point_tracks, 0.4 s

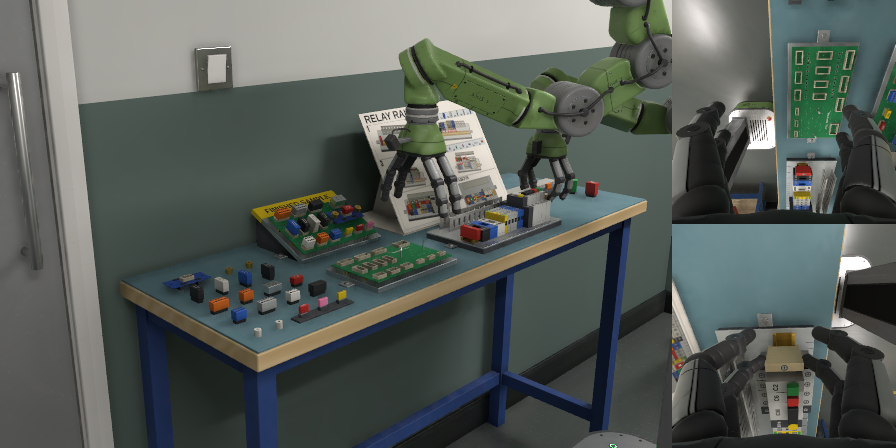R 503 -76 1855, 2 95 30, 68 21 -71, 62, tips 18 -39 147, 18 39 147, -18 29 147, -18 -29 147. L 157 -44 1446, 1 96 29, -66 -22 72, 126, tips 18 74 147, 18 -74 147, -18 -74 147, -18 74 147. Base. Camera 545, -1 -96 -29
0: (546.1, 142.9, 1.819)
1: (528.5, 188.8, 1.884)
2: (558.0, 194.8, 1.826)
3: (0.018, -0.039, 0.147)
4: (0.018, 0.039, 0.147)
5: (-0.018, 0.029, 0.147)
6: (-0.018, -0.029, 0.147)
10: (420.2, 136.9, 1.411)
11: (390.9, 192.5, 1.499)
12: (448.2, 207.7, 1.393)
13: (0.018, 0.074, 0.147)
14: (0.018, -0.074, 0.147)
15: (-0.018, -0.074, 0.147)
16: (-0.018, 0.074, 0.147)
base: (0.000, 0.000, 0.000)

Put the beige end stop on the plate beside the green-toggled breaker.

0: (544.8, 145.7, 1.819)
1: (527.0, 191.6, 1.883)
2: (556.5, 197.8, 1.825)
5: (-0.018, 0.018, 0.145)
6: (-0.018, -0.019, 0.145)
10: (420.1, 137.0, 1.411)
11: (390.8, 192.6, 1.499)
12: (448.0, 207.8, 1.394)
